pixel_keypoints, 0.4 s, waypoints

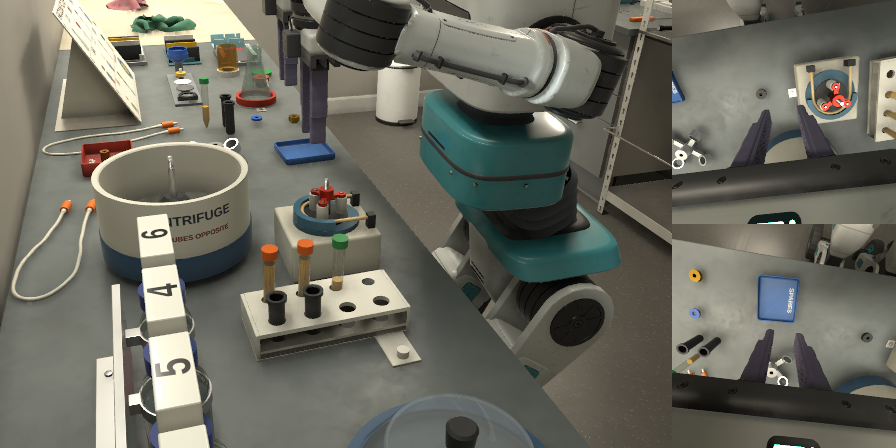R -95 -293 1318, -2 87 49, 30 47 -83, 31. L -36 -151 1069, -2 88 48, 29 46 -84, 40. Base. Camera 563, 2 -88 -48

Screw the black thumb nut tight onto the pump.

R451186500449273500455284500 L470296573476408570466387570 B500500500
